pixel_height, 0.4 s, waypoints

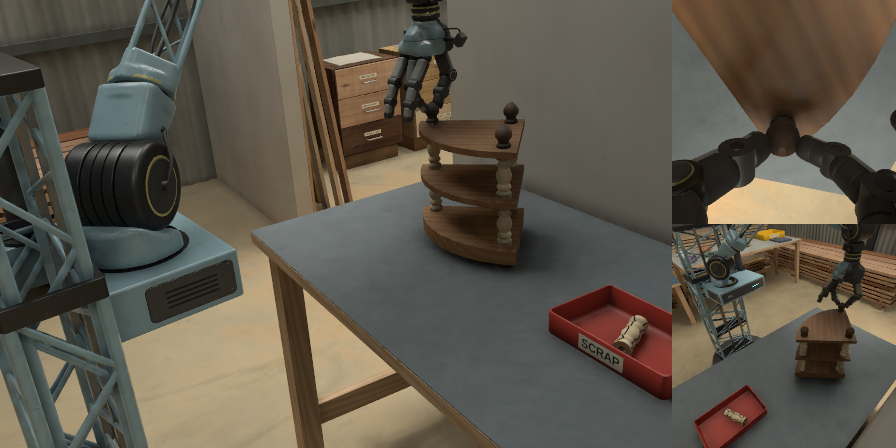R 171 375 1518, 1 100 0, -78 1 -62, 19, tips 0 -23 174, 30 96 176, 0 19 177, -30 96 176. Base. Camera 684, -4 39 92, 99 10 0

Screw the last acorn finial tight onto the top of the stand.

R429103303499498501502t500499499i500498500m500501500r500499500 B500500500
